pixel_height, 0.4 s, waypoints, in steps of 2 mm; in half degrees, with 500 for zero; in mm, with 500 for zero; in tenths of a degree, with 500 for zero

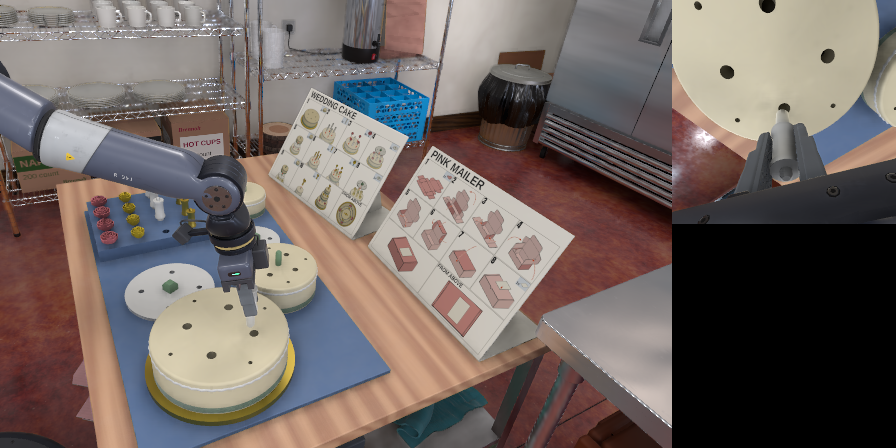R -95 565 630, 18 98 2, -9 -1 100, 23. Base. Camera 1502, 5 53 84, 100 -9 0

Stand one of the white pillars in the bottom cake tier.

R253304465500500500478 B500500500
